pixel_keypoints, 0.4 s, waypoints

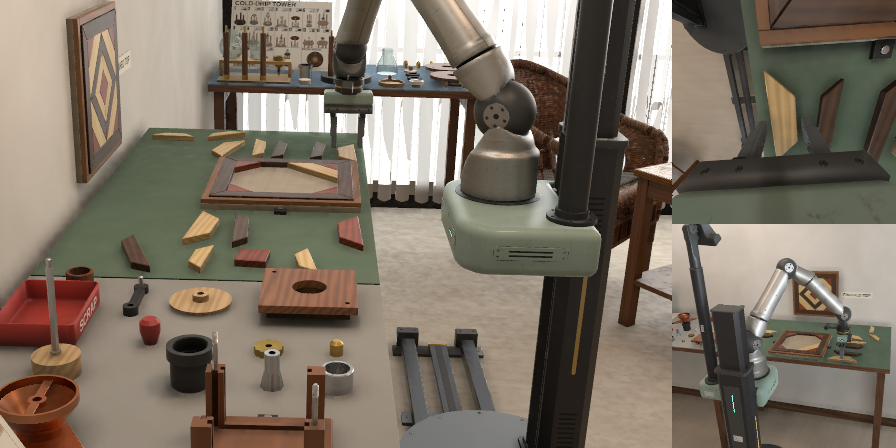R 25 -191 2169, -3 95 32, -100 -2 -4, 49. Base. Camera 569, 3 -94 -33

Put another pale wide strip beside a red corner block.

R512310502525387502495386502 B500500500
